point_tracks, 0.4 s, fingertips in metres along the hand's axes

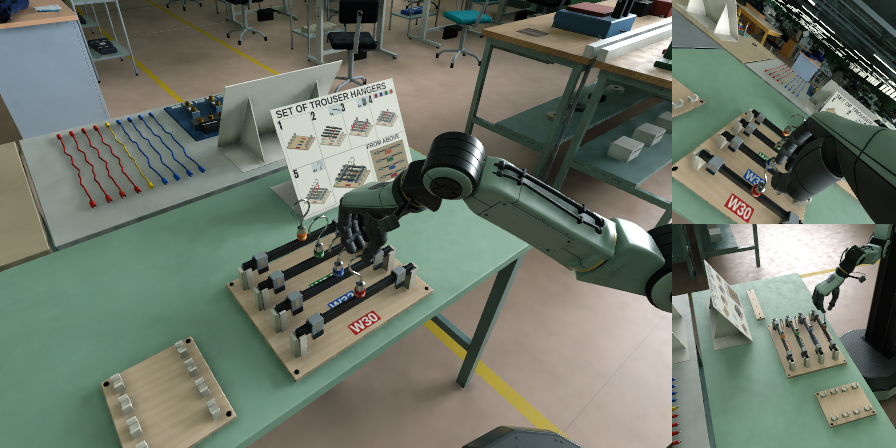R 45 45 740, -6 77 64, -64 -52 56, 14, tips 20 40 149, 27 73 150, 5 72 150, -16 74 145. Base. Camera 709, 2 -77 -63
0: (366.8, 193.8, 0.663)
1: (366.3, 253.2, 0.730)
2: (353.6, 242.9, 0.749)
3 thumb: (0.020, 0.040, 0.149)
4 index: (0.027, 0.073, 0.150)
5 middle: (0.005, 0.072, 0.150)
6 ring: (-0.016, 0.074, 0.145)
base: (0.000, 0.000, 0.000)

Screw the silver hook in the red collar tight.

0: (365.5, 193.9, 0.662)
1: (370.2, 251.1, 0.733)
2: (352.3, 246.6, 0.742)
4 index: (0.027, 0.072, 0.150)
